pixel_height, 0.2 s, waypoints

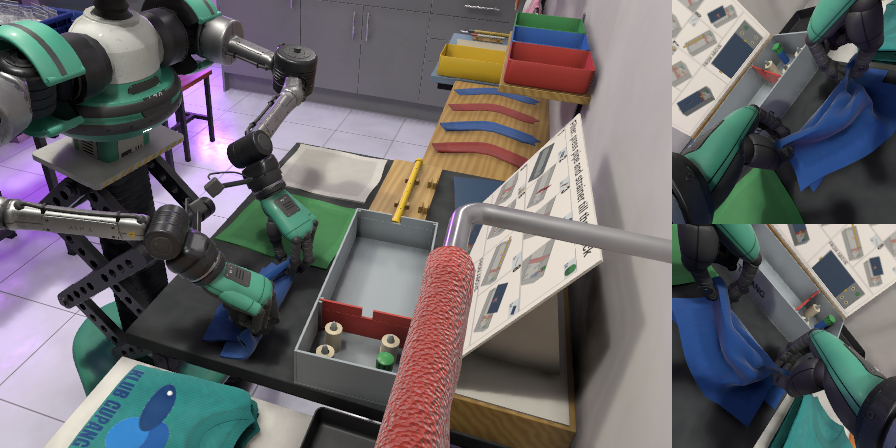R -108 622 606, -1 100 1, 100 1 3, 6, tips 16 34 125, 24 56 126, 7 55 125, -10 42 59, -22 40 54. L -60 618 758, 0 100 0, -78 0 62, 5, tips 16 -39 124, 24 -57 126, 6 -60 125, -10 -42 59, -21 -40 54. Base. Camera 664, 3 57 82, 100 -4 0

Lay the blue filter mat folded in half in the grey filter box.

R261332032500500500494t500507498i499496499m500497499l500500500 L297271036500500500495t500495498i499503499m500502499r500500499l500500500 B500500500
